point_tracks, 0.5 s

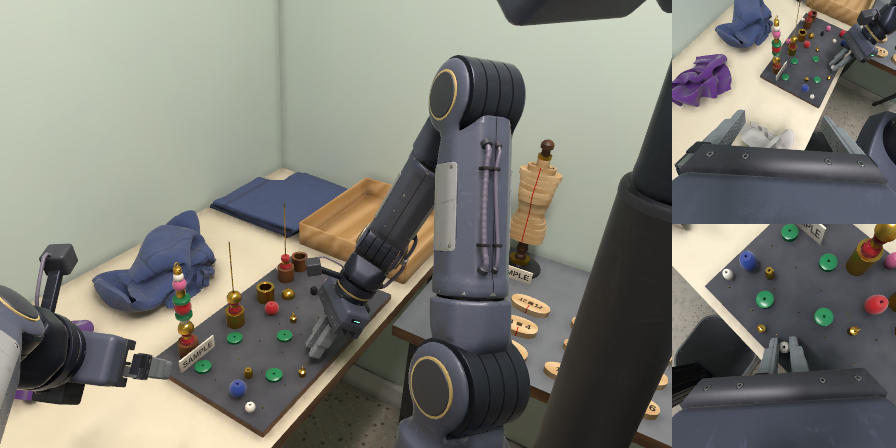R -37 217 946, -50 81 31, -28 -49 82, 15. L -258 162 620, 7 33 94, 99 9 -11, 110. Camera 1489, 3 -86 -51
0: (348.9, 293.5, 0.909)
1: (316.8, 352.3, 0.931)
2: (311.8, 338.9, 0.960)
10: (53.6, 352.2, 0.507)
11: (165.8, 369.2, 0.613)
12: (59.6, 355.7, 0.627)

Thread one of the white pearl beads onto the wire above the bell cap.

0: (321.7, 243.4, 0.879)
1: (285.9, 299.8, 0.914)
2: (286.0, 289.2, 0.939)
10: (53.5, 352.3, 0.506)
11: (165.8, 369.4, 0.613)
12: (59.6, 355.8, 0.626)
